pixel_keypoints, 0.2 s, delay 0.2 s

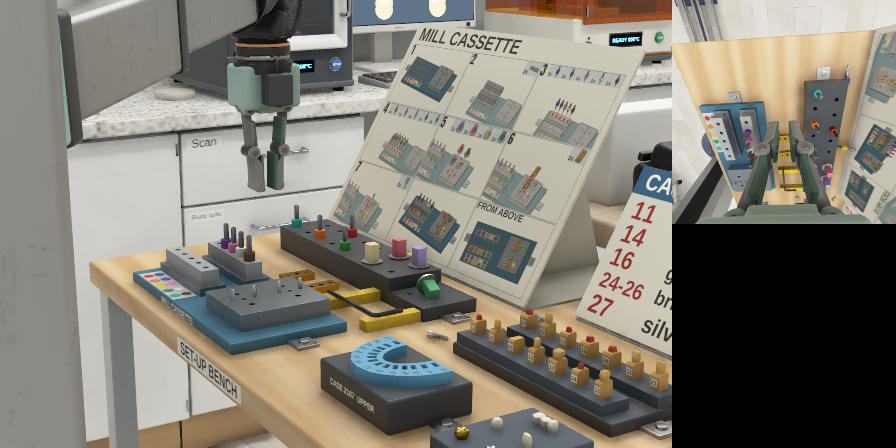R -84 -56 1332, 1 97 25, 88 -13 46, 12. Camera 390, -1 -97 -25

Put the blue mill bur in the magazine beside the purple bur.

R478304571467446571489442569
